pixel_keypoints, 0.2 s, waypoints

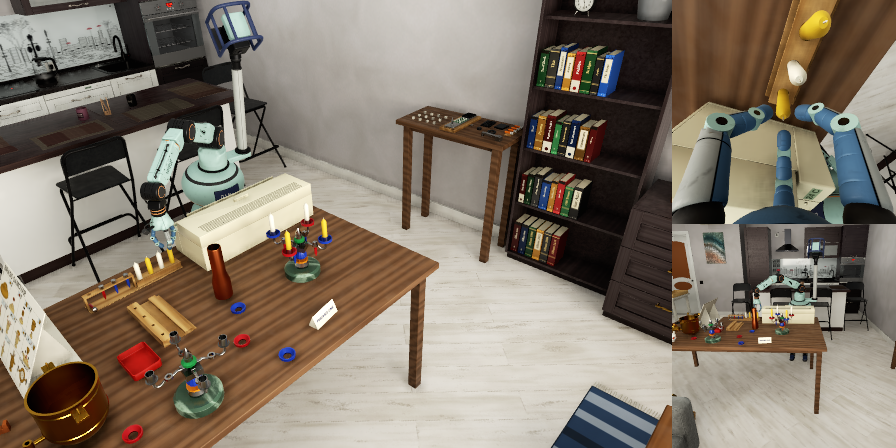R -712 86 2075, 5 85 52, -57 -40 71, 30, tips 0 -23 147, 20 11 147, -20 11 147. Base. Camera 1230, -6 -85 -52

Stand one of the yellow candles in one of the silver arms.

R327499505335539505331531505t500500500i500500500m500500500 B500500500
